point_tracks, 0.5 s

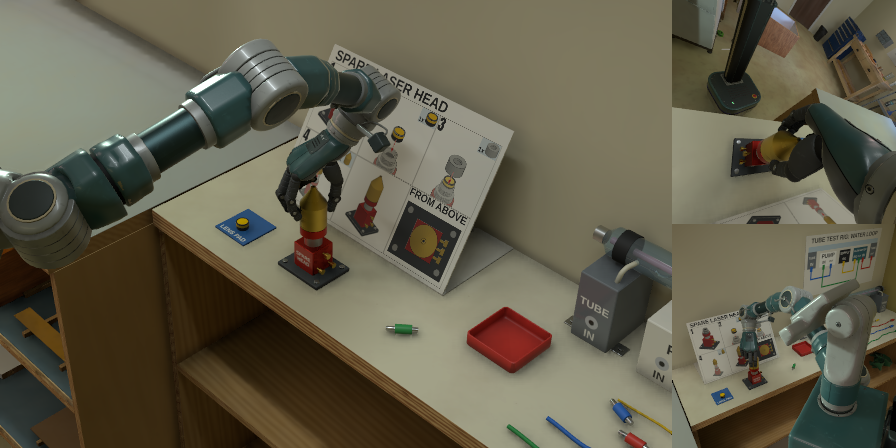R -39 -27 1879, 0 80 60, -96 16 -22, 43, tips 14 16 124, 23 75 125, 6 74 125, -10 43 56, -22 42 51. Base. Camera 1222, 1 -80 -59
0: (310.9, 146.9, 1.807)
1: (329.7, 204.2, 1.886)
2: (293.2, 210.1, 1.872)
3: (0.014, 0.016, 0.124)
4: (0.023, 0.075, 0.125)
5: (0.006, 0.074, 0.125)
6: (-0.010, 0.043, 0.056)
7: (-0.022, 0.042, 0.051)
base: (0.000, 0.000, 0.000)

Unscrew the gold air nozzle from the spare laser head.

0: (311.6, 147.5, 1.806)
1: (331.2, 215.3, 1.861)
2: (293.3, 200.2, 1.895)
3: (0.015, 0.010, 0.124)
4: (0.023, 0.082, 0.125)
5: (0.006, 0.082, 0.125)
6: (-0.010, 0.042, 0.061)
7: (-0.022, 0.041, 0.054)
